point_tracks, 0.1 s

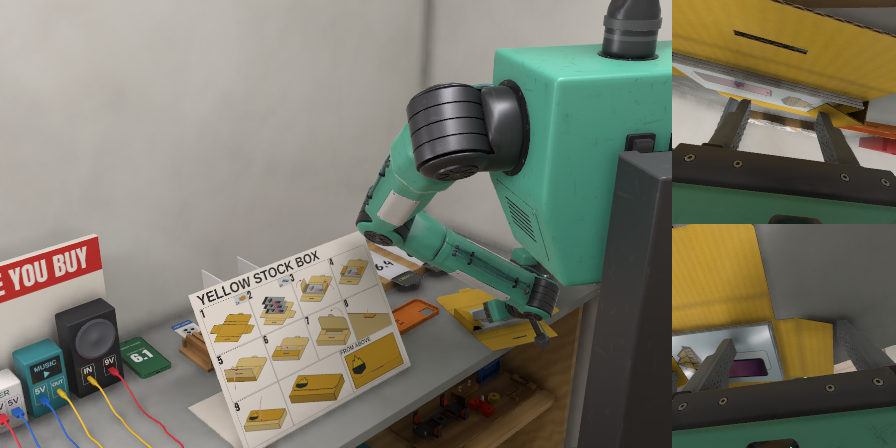R 455 174 1863, -12 93 34, 92 -3 39, 110. L 356 198 1784, -26 23 94, -92 22 -31, 70. Base. Camera 926, -1 -92 -40
0: (537.0, 249.5, 1.822)
1: (503.8, 297.8, 1.838)
2: (549.0, 294.4, 1.888)
10: (516.8, 302.9, 1.672)
11: (474.5, 315.0, 1.770)
12: (508.6, 304.9, 1.798)
base: (0.000, 0.000, 0.000)

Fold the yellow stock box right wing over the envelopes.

0: (534.6, 248.8, 1.819)
1: (501.3, 297.2, 1.834)
2: (546.8, 293.8, 1.884)
10: (516.6, 303.6, 1.672)
11: (474.8, 316.1, 1.771)
12: (508.8, 305.6, 1.799)
base: (0.000, 0.000, -0.001)
